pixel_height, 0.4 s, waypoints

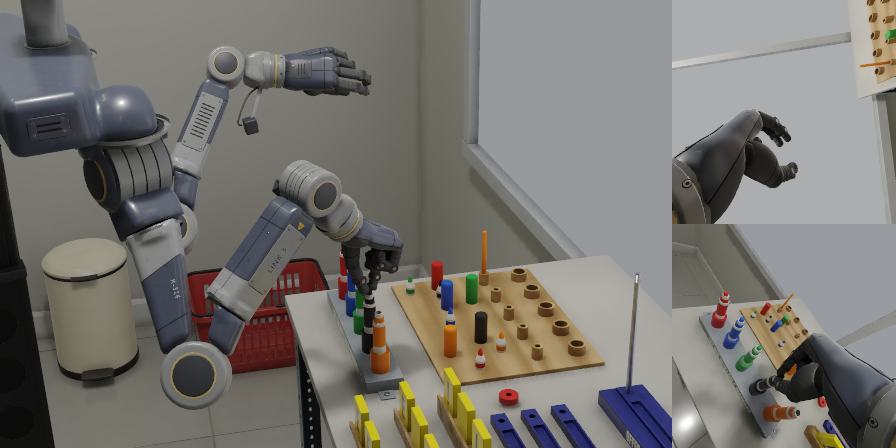R 23 776 1504, 2 100 4, 75 -4 65, 0, tips 16 37 124, 17 54 126, 7 45 63, -10 43 56, -22 42 51. L 10 582 1900, 69 41 59, -72 34 61, 33, tips 15 -22 124, 24 -71 125, 6 -71 125, -10 -40 66, -21 -39 59. Base. Camera 905, -2 41 91, 100 4 0

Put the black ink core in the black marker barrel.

R369286126500500500500t502509498i501491497m500500500r500500500l501499501 L353088324500500500499t500500500i500500500m500500500r500500500l500500500 B500500500
